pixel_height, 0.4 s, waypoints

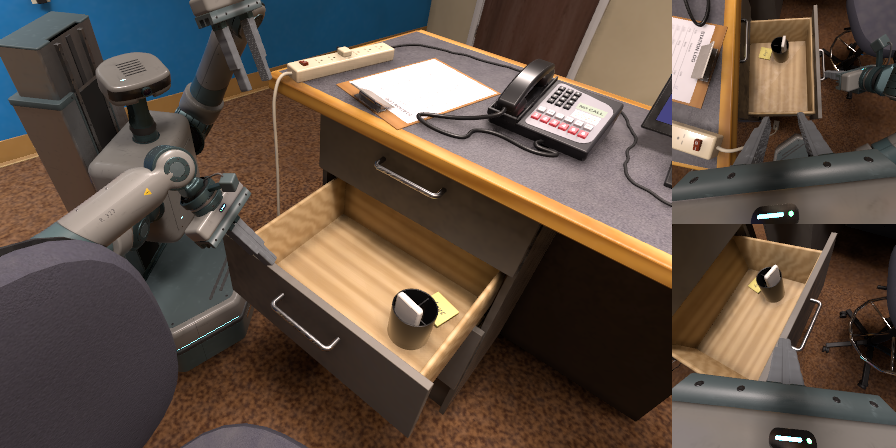R -106 657 574, 58 81 -4, -37 22 -90, 0. L -144 406 831, 33 92 -22, -56 0 -83, 50. Camera 908, 3 69 72, 100 -5 0

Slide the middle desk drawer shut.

R248282182506500507500 L254079502
